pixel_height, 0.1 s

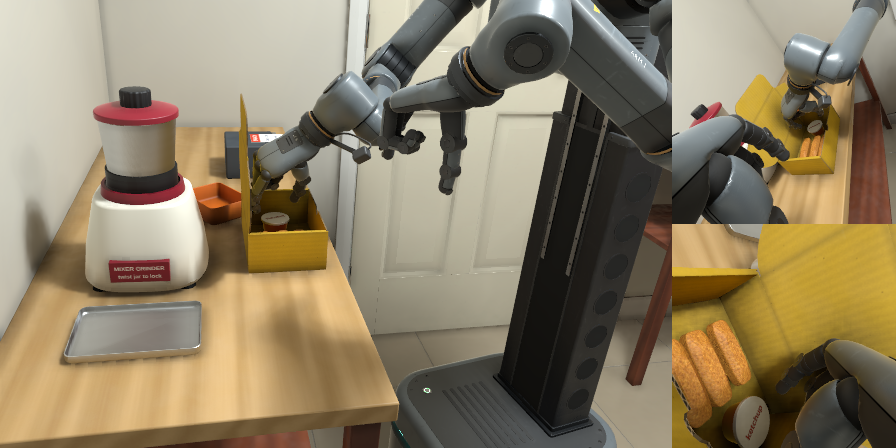R -86 396 955, -15 91 39, -90 3 -43, 38, tips 17 9 123, 27 83 125, 6 44 74, -13 40 66. L 109 233 694, -8 99 13, 73 15 -67, 56, tips 17 3 124, 28 -96 125, 6 -44 75, -13 -40 67. Base. Camera 462, 2 42 91, 100 -5 0

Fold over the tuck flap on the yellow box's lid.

R282181099500500500501t500500500i500500500m500501500r500500500 L413164229500500500501t500500500m500500500r500500500 B500500500
